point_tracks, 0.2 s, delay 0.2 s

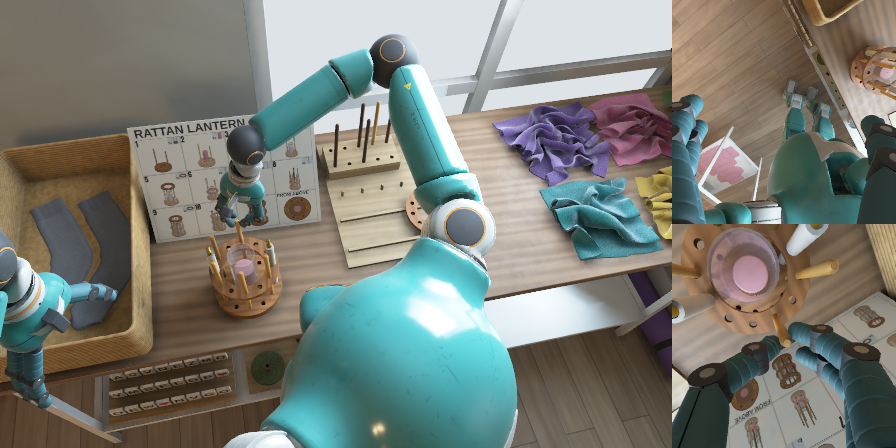R -209 -9 1118, -21 56 80, -94 -35 0, 8, tips 0 -10 146, 12 12 148, -12 17 147. L -340 154 672, -3 52 86, 39 -78 49, 126, tips 0 75 145, 12 -74 147, -12 -74 147. Base. Camera 1162, 4 -52 -85
0: (241.8, 184.0, 1.022)
1: (244.2, 221.0, 1.118)
2: (232.1, 216.5, 1.118)
3: (0.000, -0.010, 0.146)
4: (0.012, 0.012, 0.148)
5: (-0.012, 0.017, 0.147)
10: (28.1, 306.8, 0.570)
11: (106.2, 293.9, 0.708)
12: (34.0, 394.9, 0.637)
13: (0.000, 0.075, 0.145)
14: (0.012, -0.074, 0.147)
15: (-0.012, -0.074, 0.147)
base: (0.000, 0.000, 0.000)

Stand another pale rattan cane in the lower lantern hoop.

0: (241.8, 169.6, 0.991)
1: (247.0, 209.9, 1.087)
2: (228.9, 203.1, 1.087)
3: (0.000, -0.018, 0.145)
4: (0.012, 0.017, 0.147)
5: (-0.012, 0.020, 0.147)
10: (28.0, 306.7, 0.569)
11: (106.1, 293.9, 0.708)
12: (33.9, 394.9, 0.637)
